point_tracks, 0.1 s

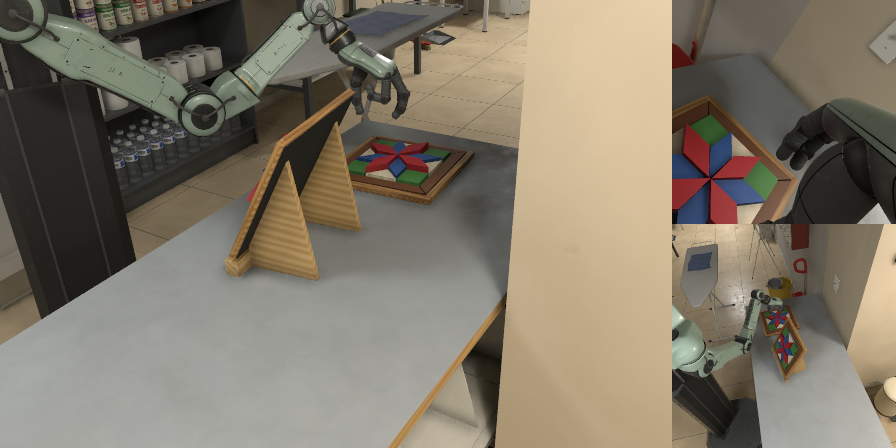R 98 -268 1630, 7 87 49, 94 10 -31, 70, tips 20 12 149, 30 101 150, 8 101 150, -14 48 80. Base. Camera 755, -5 -87 -49
0: (375.3, 56.9, 1.571)
1: (358.8, 106.6, 1.644)
2: (396.1, 108.7, 1.616)
3: (0.020, 0.012, 0.149)
4: (0.030, 0.101, 0.150)
5: (0.008, 0.101, 0.150)
6: (-0.014, 0.048, 0.080)
base: (0.000, 0.000, 0.000)

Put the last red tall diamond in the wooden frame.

0: (370.2, 44.5, 1.526)
1: (351.9, 97.7, 1.590)
2: (391.9, 96.7, 1.581)
3: (0.020, 0.011, 0.149)
